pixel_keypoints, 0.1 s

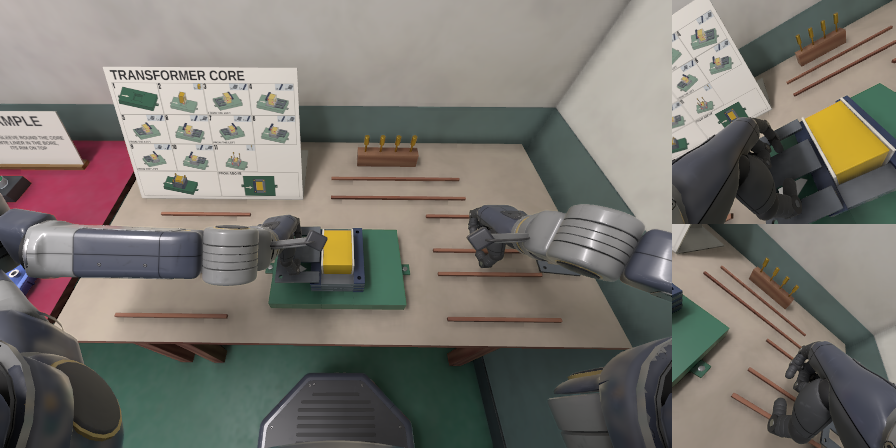R 270 45 550, 0 57 82, 0 -82 57, 16, tips 17 25 107, 17 69 107, 7 44 74, -10 40 66, -21 39 59. L -78 61 589, 21 57 80, 3 81 -58, 23, tips 17 -20 108, 18 -72 108, 6 -45 63, -10 -43 56, -22 -41 51. Base. Head 0 55. Camera 591, 0 -57 -82

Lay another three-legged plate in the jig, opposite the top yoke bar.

R667476500641547497635519503t500500500m500500499r500500500l500500500 L442493500463552507463534492t503481492i501519491m500500500r500501500l501501501 B500500500
